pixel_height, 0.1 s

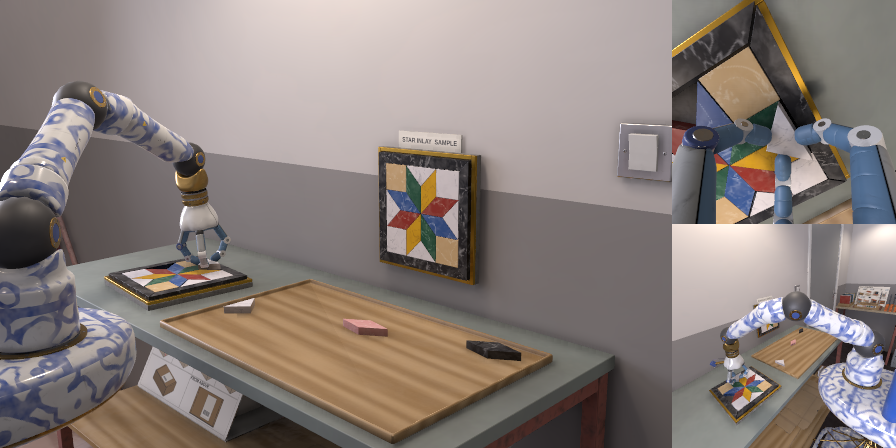R -314 455 1642, 8 99 7, 92 -5 -38, 27, tips 0 -23 132, 19 10 133, -18 9 132. Base. Camera 491, -1 22 98, 100 2 0

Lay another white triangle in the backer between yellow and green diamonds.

R207265032494500508485t500506496i493494495m508496495 B500500500
